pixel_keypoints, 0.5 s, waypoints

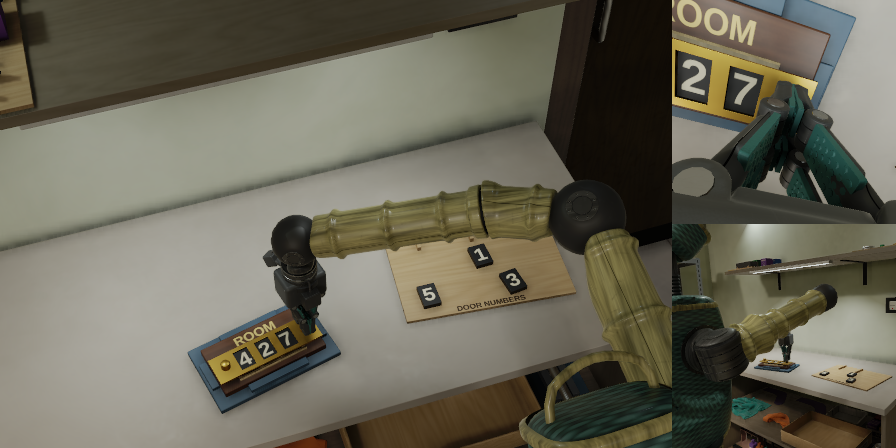R -60 178 1933, 3 65 76, 87 -39 30, 0. Camera 2471, -3 -65 -76

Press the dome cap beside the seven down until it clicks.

R467548456445630451496594464
